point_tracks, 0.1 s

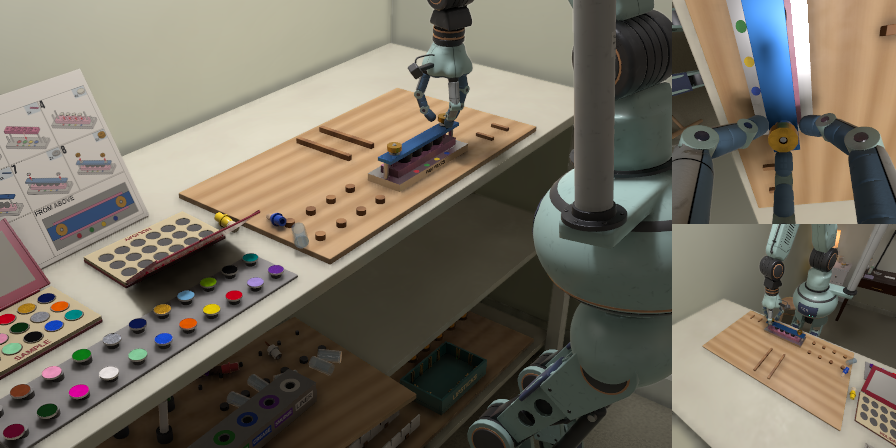R 213 -212 1750, 1 87 50, -21 -49 85, 33, tips 0 -25 146, 21 13 147, -21 12 147. Base. Camera 779, -1 -87 -50
0: (446.6, 55.7, 1.690)
1: (448.0, 119.7, 1.727)
2: (439.5, 109.4, 1.772)
3: (0.000, -0.025, 0.146)
4: (0.021, 0.013, 0.147)
5: (-0.021, 0.012, 0.147)
base: (0.000, 0.000, 0.000)

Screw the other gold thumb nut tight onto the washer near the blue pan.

0: (446.8, 55.7, 1.690)
1: (453.5, 118.6, 1.732)
2: (434.2, 110.5, 1.768)
5: (-0.020, 0.011, 0.147)
